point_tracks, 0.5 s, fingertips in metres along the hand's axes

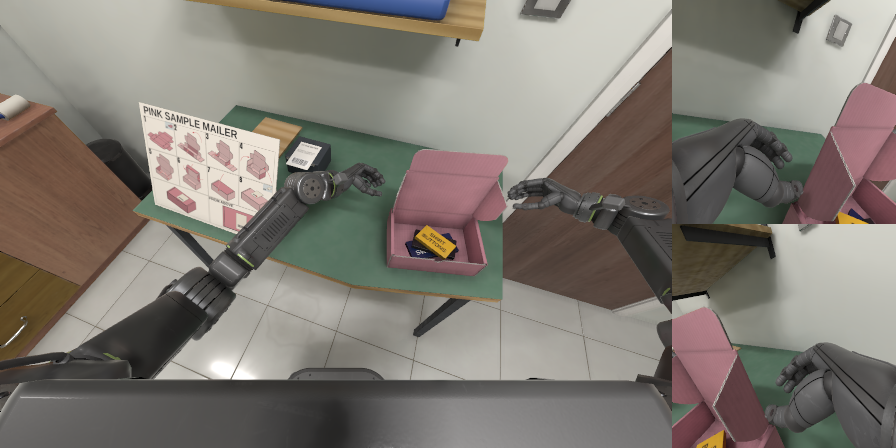R 436 -60 629, -86 24 46, 0 -88 47, 23, tips 13 21 104, 18 57 105, 3 58 105, -11 58 102, -23 60 92. L 108 -93 653, 85 41 34, -22 86 -47, 24, tips 13 -21 105, 17 -58 106, 3 -58 105, -10 -58 102, -23 -60 92. Base. Head 0 56. Camera 1437, 0 -55 -83
0: (578.1, 182.8, 0.575)
1: (517.5, 205.7, 0.619)
2: (511.8, 190.8, 0.640)
3 thumb: (0.013, 0.021, 0.104)
4 index: (0.018, 0.057, 0.105)
5 middle: (0.003, 0.058, 0.105)
6 ring: (-0.011, 0.058, 0.102)
7 little: (-0.023, 0.060, 0.092)
10: (337.7, 162.8, 0.612)
11: (376.7, 192.9, 0.643)
12: (379.2, 179.2, 0.663)
13 thumb: (0.013, -0.021, 0.105)
14 index: (0.017, -0.058, 0.106)
15 middle: (0.003, -0.058, 0.105)
16 ring: (-0.010, -0.058, 0.102)
17 little: (-0.023, -0.060, 0.092)
base: (0.000, 0.000, 0.000)
head: (0.001, 0.980)

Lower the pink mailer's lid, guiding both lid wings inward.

0: (578.3, 182.0, 0.574)
1: (517.5, 204.9, 0.618)
2: (511.8, 189.8, 0.639)
10: (338.0, 162.7, 0.611)
11: (377.2, 192.5, 0.642)
12: (379.6, 178.8, 0.662)
15 middle: (0.003, -0.058, 0.106)
17 little: (-0.023, -0.059, 0.092)
